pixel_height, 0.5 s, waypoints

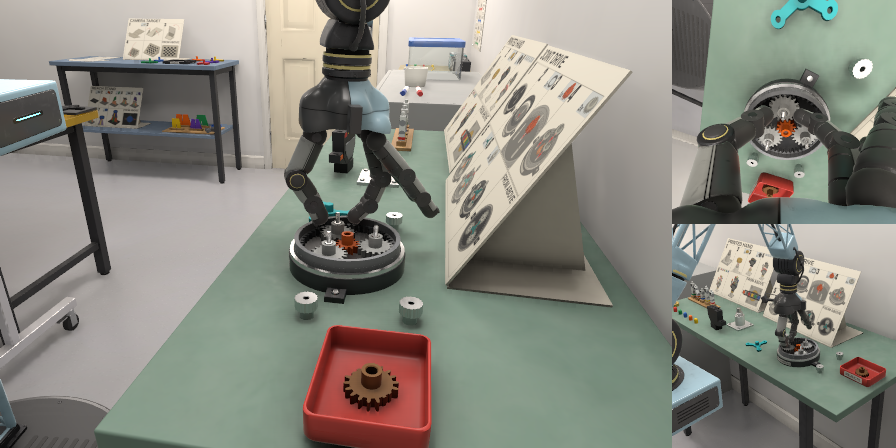R 6 248 615, -4 100 0, 98 4 20, 27, tips 0 -27 176, 30 121 160, 0 23 178, -30 121 160. Camera 313, 0 40 92, 100 -1 0

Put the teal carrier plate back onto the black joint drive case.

R337178103500457500501t500500500i500504497m500500500r500505496
